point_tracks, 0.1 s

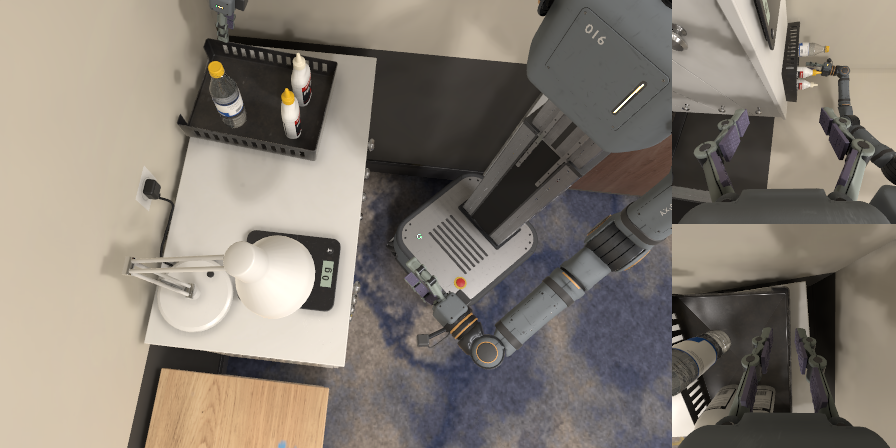R -265 -473 1194, -20 27 94, 27 -91 32, 30. L 164 102 1084, -63 -69 36, -9 -40 -91, 92. Camera 2077, 0 -30 -95
0: (224.9, -8.0, 1.081)
1: (221.9, 35.5, 1.186)
2: (229.0, 19.3, 1.202)
10: (448.7, 310.3, 1.041)
11: (411.0, 260.9, 1.033)
12: (408.4, 276.9, 1.136)

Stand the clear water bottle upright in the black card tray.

0: (225.1, -13.0, 1.052)
1: (228.3, 36.6, 1.153)
2: (237.5, 21.5, 1.172)
10: (448.5, 310.3, 1.041)
11: (410.8, 261.0, 1.033)
12: (408.2, 277.0, 1.136)
